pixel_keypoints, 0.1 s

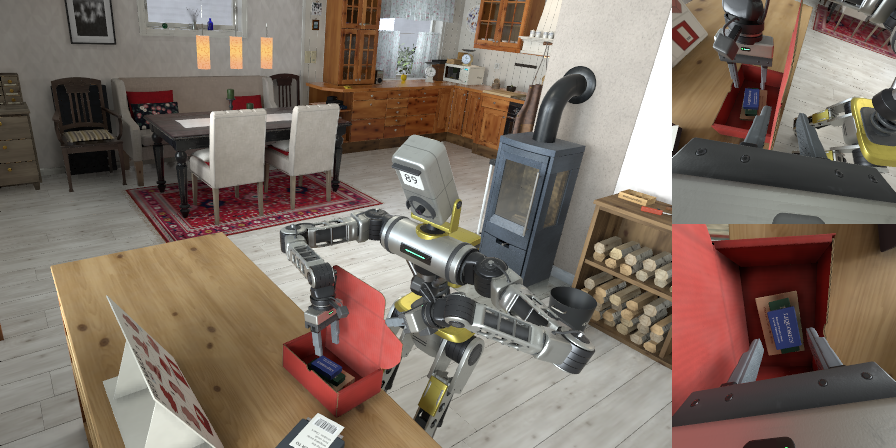R -24 334 1334, 7 95 30, -63 28 -73, 61. L 155 243 1234, -56 24 79, 76 -22 61, 36. Base. Camera 1795, 6 -91 -40

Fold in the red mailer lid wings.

R486619501499669499481687504 L593633500 B500500500
